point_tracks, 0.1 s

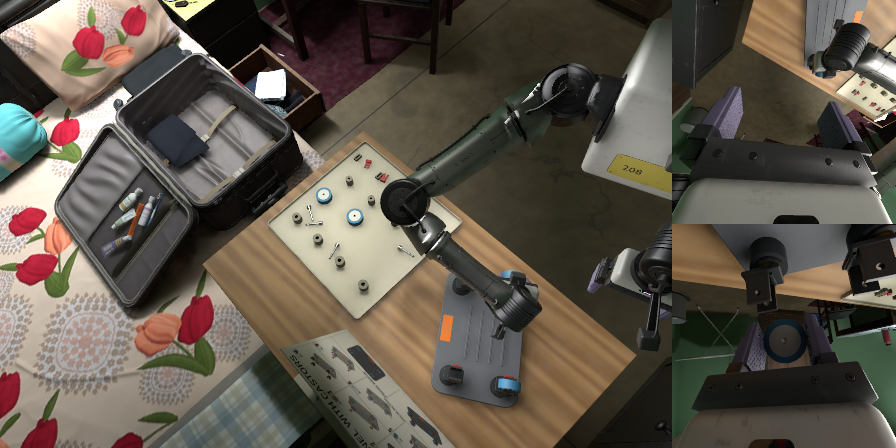R 432 146 1170, 28 -19 94, -95 -18 25, 49. L 487 116 795, 15 43 89, -86 -38 33, 94. Base. Camera 1299, -15 -43 -89
0: (514.7, 299.4, 1.057)
1: (526.0, 285.8, 1.161)
2: (496.8, 279.7, 1.178)
10: (660.3, 268.4, 0.688)
11: (591.9, 278.7, 0.814)
12: (665.0, 307.9, 0.776)
base: (0.000, 0.000, 0.000)

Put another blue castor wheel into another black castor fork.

0: (523.7, 306.9, 1.059)
1: (531.6, 289.3, 1.164)
2: (506.4, 284.9, 1.178)
10: (660.2, 268.0, 0.688)
11: (591.8, 278.3, 0.814)
12: (664.8, 307.5, 0.776)
